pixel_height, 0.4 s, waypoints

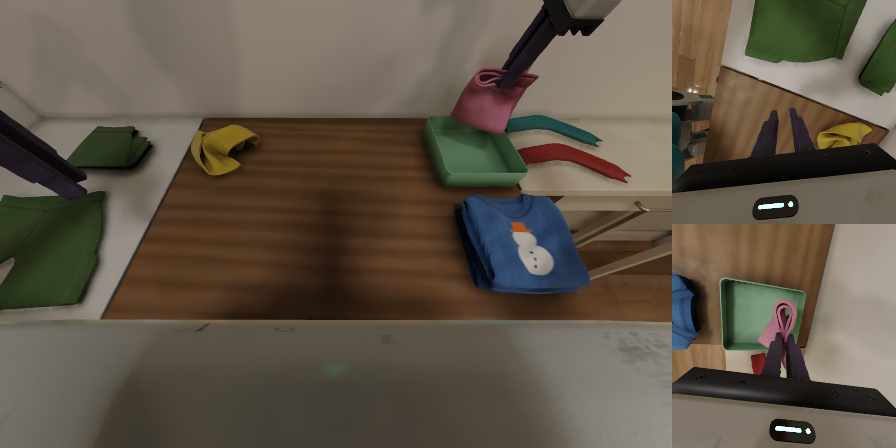R 349 234 498, 0 97 24, 1 -24 97, 9. L -391 248 225, 0 100 4, -50 -3 87, 22. Base. Head 0 58. Camera 422, 0 85 53, 100 0 0

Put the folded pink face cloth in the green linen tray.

R491094142500500500496 B500500500
